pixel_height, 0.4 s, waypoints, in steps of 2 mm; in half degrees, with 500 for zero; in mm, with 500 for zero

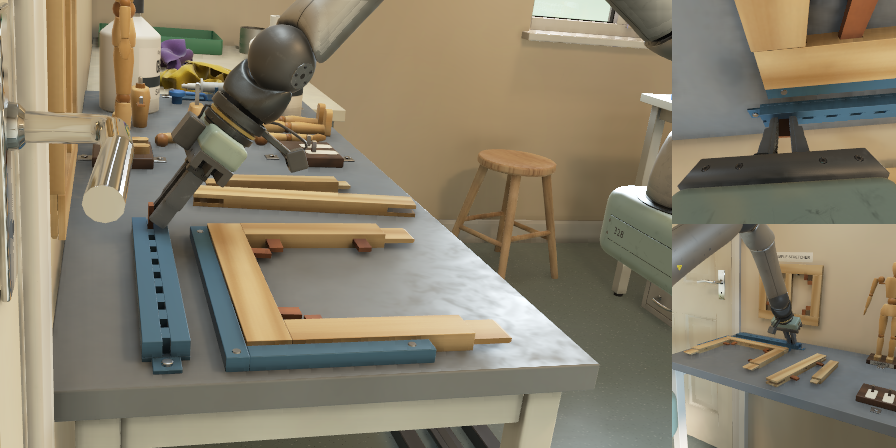R -173 304 890, -56 82 -15, 26 0 -97, 15. Camera 1121, 3 32 95, 100 -9 0

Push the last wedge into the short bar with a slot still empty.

R161209410500500500485
